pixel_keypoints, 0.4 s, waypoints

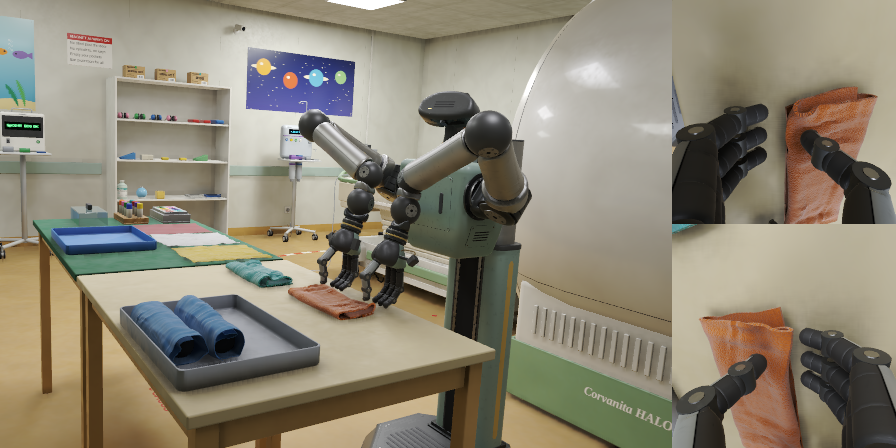R -12 157 1625, -34 94 -5, 77 32 55, 31, tips 0 -25 145, 23 23 147, 0 23 146, -23 23 147. L 98 184 1489, -34 94 -5, -78 -31 -55, 31, tips 0 25 145, 23 -23 147, 0 -24 147, -23 -23 146. Base. Camera 1233, 5 -99 -15

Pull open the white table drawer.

R514520505492578504508585507t500500500i500500500m500500500r500500500 L557537505534601505551609508t500500500i500500500m500499499r500499500 B500500500
